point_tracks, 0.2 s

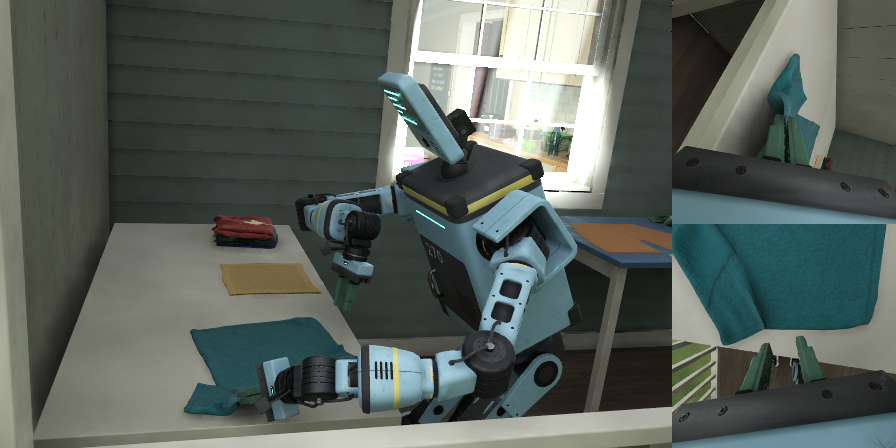R 18 204 1595, -24 96 13, -56 -24 79, 31. L -184 351 1269, -74 32 59, -24 -95 21, 3. Base. Camera 1514, 8 -96 -26
0: (353.2, 257.8, 1.580)
1: (347.7, 306.3, 1.575)
2: (336.2, 299.4, 1.616)
10: (285.3, 386.1, 1.198)
11: (242.9, 390.4, 1.271)
12: (245.2, 401.6, 1.266)
base: (0.000, 0.000, 0.000)

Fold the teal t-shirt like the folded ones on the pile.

0: (348.5, 255.6, 1.594)
1: (342.9, 303.6, 1.590)
2: (331.8, 296.7, 1.630)
10: (277.9, 381.6, 1.214)
11: (236.7, 385.8, 1.287)
12: (239.0, 396.7, 1.283)
base: (-0.006, 0.013, 0.008)
